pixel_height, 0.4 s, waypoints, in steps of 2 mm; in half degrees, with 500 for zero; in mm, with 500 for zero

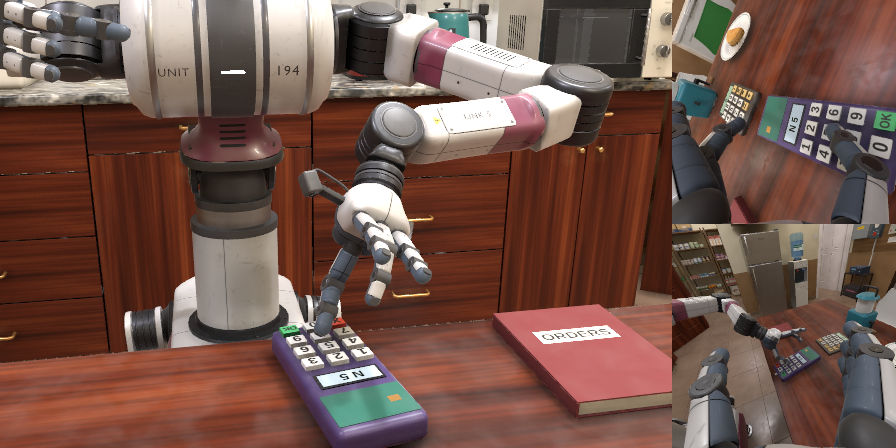R -257 38 720, 97 21 -13, -14 5 -99, 126, tips 0 -75 145, 23 74 147, 0 74 147, -23 74 147. L 14 309 666, -22 62 -75, -46 62 64, 94, tips 0 59 145, 23 -102 129, 0 -53 147, -23 -103 129. Camera 1165, 0 31 95, 100 0 0

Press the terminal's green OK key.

R081037564 L319291430503503506497t500496500i500500501m500500500r500500500
